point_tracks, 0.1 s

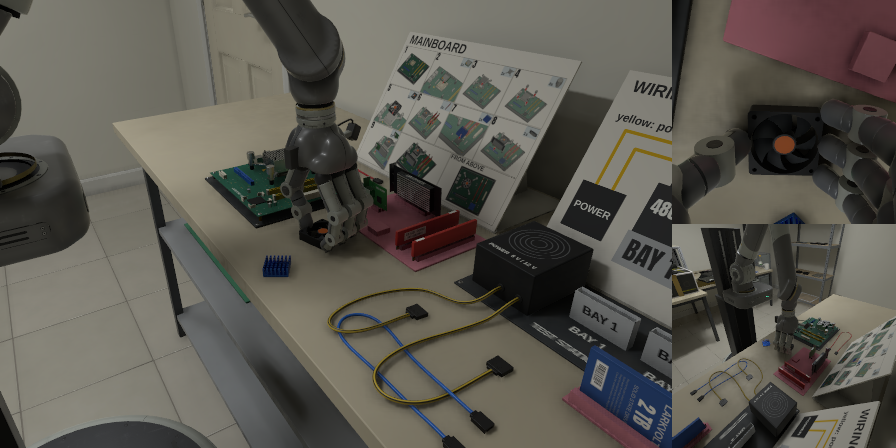R -23 2 862, 4 89 46, 75 28 -60, 54, tips 0 -39 175, 30 37 178, 0 38 178, -30 37 178. Camera 434, -2 -88 -47
0: (317.4, 156.0, 0.806)
1: (305.5, 218.1, 0.884)
2: (338.2, 230.7, 0.840)
3: (0.000, -0.039, 0.175)
4: (0.030, 0.037, 0.178)
5: (0.000, 0.038, 0.178)
6: (-0.030, 0.037, 0.178)

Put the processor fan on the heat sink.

0: (317.4, 155.4, 0.806)
1: (308.7, 218.8, 0.879)
2: (334.7, 228.7, 0.844)
3: (0.000, -0.026, 0.173)
4: (0.030, 0.030, 0.177)
5: (0.000, 0.029, 0.177)
6: (-0.030, 0.029, 0.177)
